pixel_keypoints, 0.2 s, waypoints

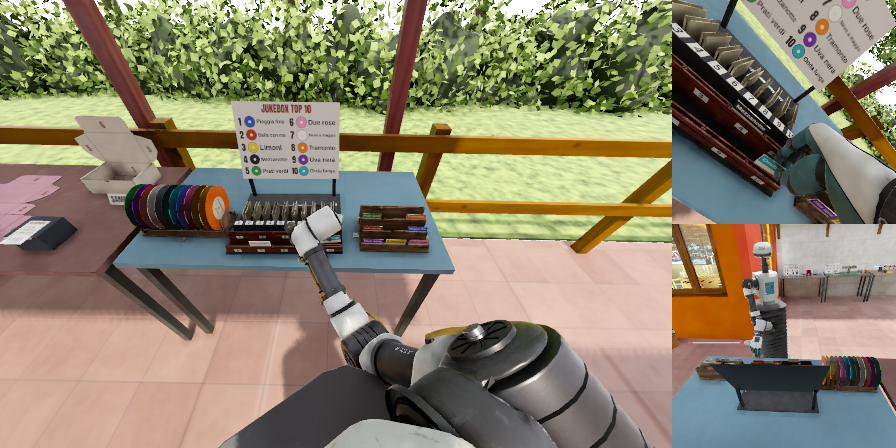R -24 45 798, 12 65 75, -3 -76 65, 0, tips 15 41 124, 24 53 125, 6 53 126, -10 42 56, -22 42 51. Base. Head -32 43. Camera 680, 2 -71 -70

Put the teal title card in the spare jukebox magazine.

R487486511492523510492516509t501510496i499495498m499494497r500500500l500500500 B500500500
